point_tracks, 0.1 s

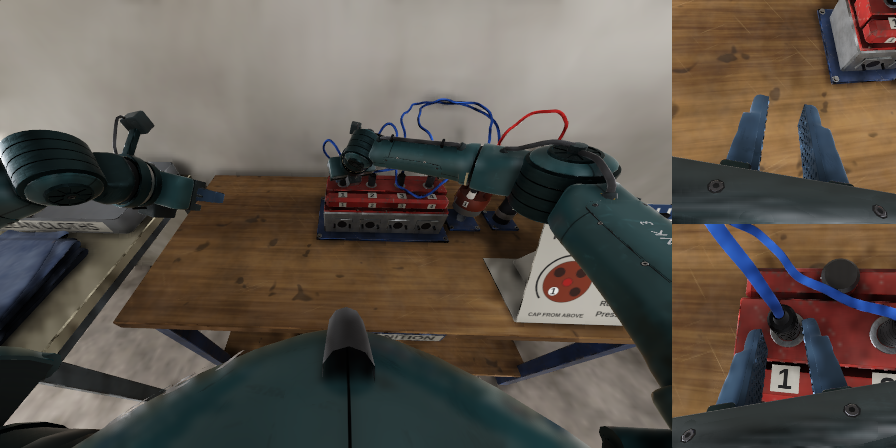R 24 -137 659, -14 7 99, 97 -17 15, 29. L -247 -56 438, 22 1 98, 95 24 -21, 25. Base. Head 2 47. Camera 572, 0 -69 -73
0: (352.1, 162.7, 0.540)
1: (335.2, 177.5, 0.655)
2: (351.4, 175.2, 0.663)
10: (144.7, 183.6, 0.321)
11: (218.6, 197.0, 0.433)
12: (199.5, 192.1, 0.443)
base: (0.000, 0.000, 0.000)
head: (0.039, 0.812)

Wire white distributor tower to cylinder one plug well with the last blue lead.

0: (355.8, 159.8, 0.508)
1: (337.4, 175.9, 0.623)
2: (354.3, 173.5, 0.630)
10: (144.9, 183.6, 0.321)
11: (218.8, 196.9, 0.433)
12: (199.6, 192.0, 0.443)
